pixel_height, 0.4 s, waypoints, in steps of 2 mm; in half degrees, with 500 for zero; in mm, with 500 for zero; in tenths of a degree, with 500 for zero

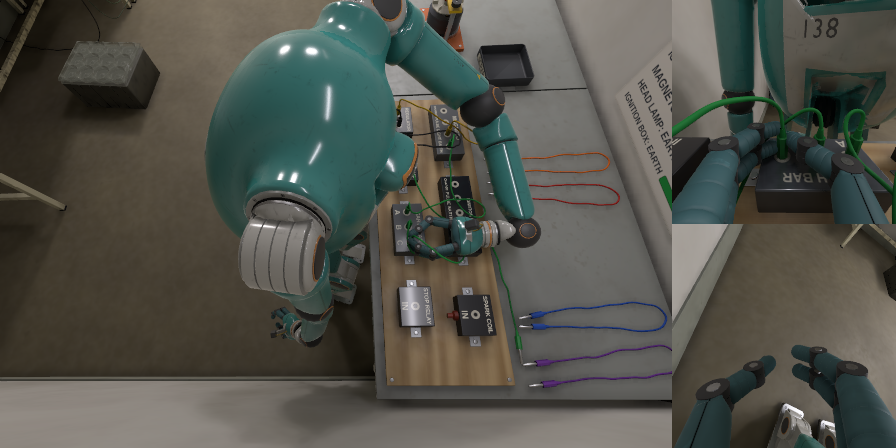R -274 1220 99, -62 74 25, -15 -43 89, 17, tips 0 -18 145, 12 16 146, -12 16 146. L 147 726 243, -99 14 0, 0 4 100, 4, tips 0 10 144, 12 -10 146, -12 -13 146. Base. Camera 1580, -5 93 36, 100 5 0

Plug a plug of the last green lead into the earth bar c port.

R277320180500500500501t500500500i500500501m500500501 L412238421501500499496t500467478i500527485m500529485 B500500500
